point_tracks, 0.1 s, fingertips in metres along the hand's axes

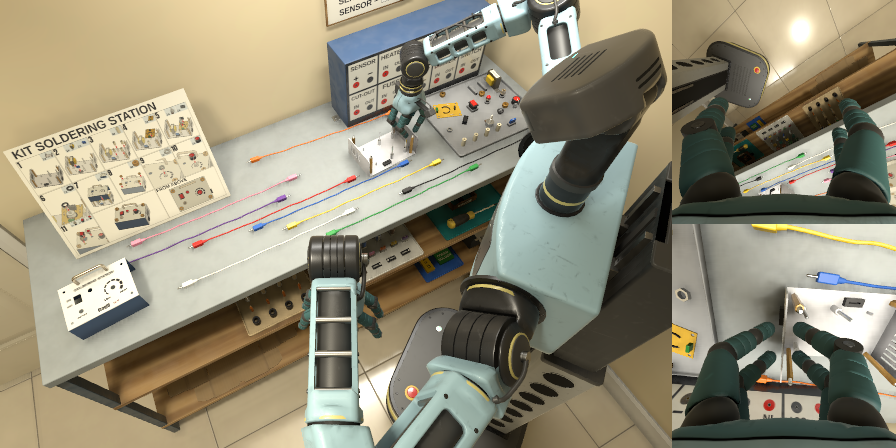R 198 -272 1235, 5 54 84, -82 51 -27, 18, tips 19 -17 131, 19 17 131, -19 17 131, -19 -17 131. L 9 168 781, 5 54 84, -99 -9 11, 112, tips 19 66 131, 19 -66 131, -19 -66 131, -19 66 131. Base. Camera 963, -5 -54 -84
0: (409.2, 92.6, 1.134)
1: (410.5, 123.2, 1.240)
2: (400.1, 129.3, 1.230)
3 thumb: (0.019, -0.017, 0.131)
4 index: (0.019, 0.017, 0.131)
5 middle: (-0.019, 0.017, 0.131)
6 ring: (-0.019, -0.017, 0.131)
10: (337.0, 289.2, 0.681)
11: (303.6, 313.3, 0.789)
12: (377.0, 321.6, 0.774)
13 thumb: (0.019, 0.066, 0.131)
14 index: (0.019, -0.066, 0.131)
15 middle: (-0.019, -0.066, 0.131)
16 ring: (-0.019, 0.066, 0.131)
base: (0.000, 0.000, 0.000)

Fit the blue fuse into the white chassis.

0: (410.0, 87.4, 1.120)
1: (411.2, 118.9, 1.226)
2: (400.7, 124.9, 1.216)
10: (337.0, 289.3, 0.681)
11: (303.7, 313.3, 0.789)
12: (377.1, 321.6, 0.774)
